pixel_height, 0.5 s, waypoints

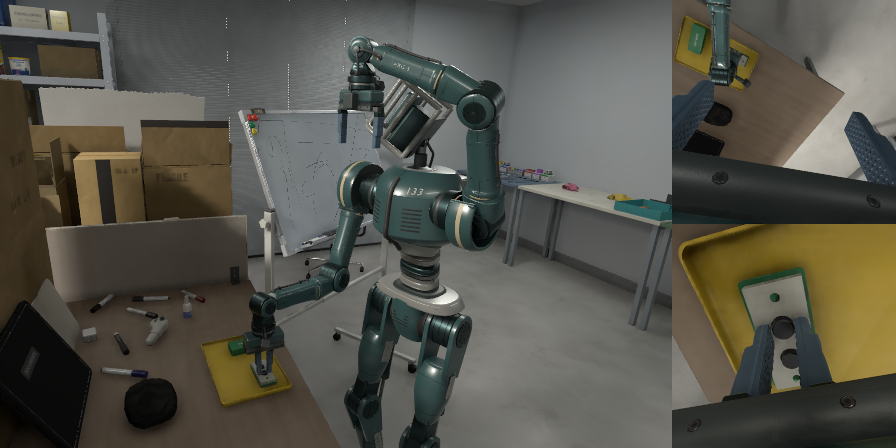R -182 774 1095, 1 100 0, -90 1 -44, 19. L 61 101 1088, 0 100 0, 66 0 -75, 110. Base. Camera 809, 1 28 96, 100 -4 0

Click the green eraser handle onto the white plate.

R263364046500500500508
